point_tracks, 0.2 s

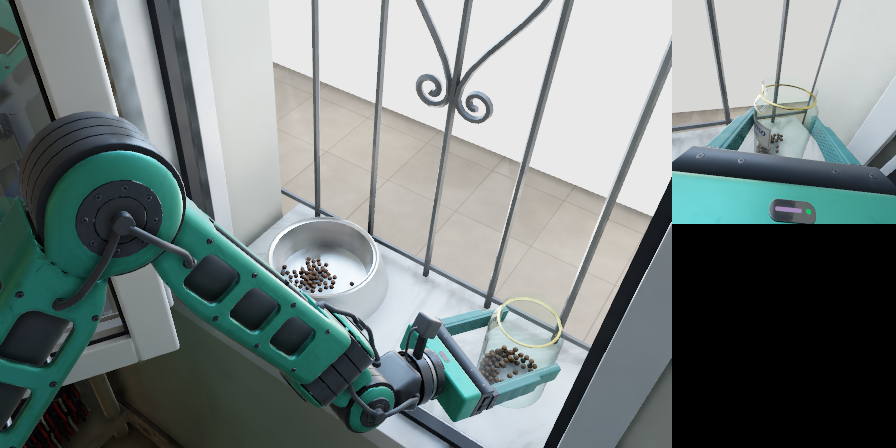R 261 166 909, 86 -13 50, 46 62 -64, 99. Camera 840, 1 -72 -69
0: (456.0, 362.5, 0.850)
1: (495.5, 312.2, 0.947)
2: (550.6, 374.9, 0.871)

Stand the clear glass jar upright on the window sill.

0: (455.6, 363.0, 0.851)
1: (489.0, 305.8, 0.958)
2: (557.4, 383.7, 0.863)
